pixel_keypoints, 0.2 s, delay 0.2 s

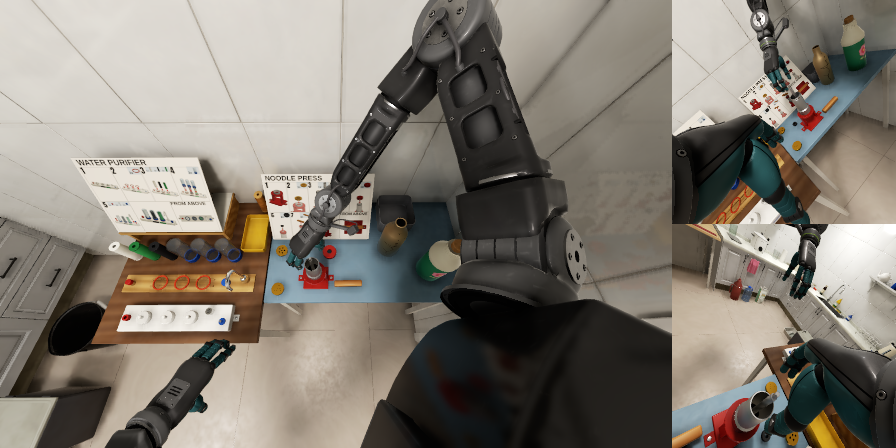R -80 98 678, 0 46 89, -79 55 -28, 68, tips 15 5 125, 24 89 126, 7 88 125, -10 40 65. L -269 343 505, -1 45 89, -28 86 -44, 96, tips 15 12 123, 21 -106 124, 4 -106 125, -13 -107 122. Base. Head -60 63. Camera 917, 0 -45 -89

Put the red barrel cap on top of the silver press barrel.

R467521477486531483459560479t500499500i500501500m500501500r500500501 L349740500 B500500500 E500500
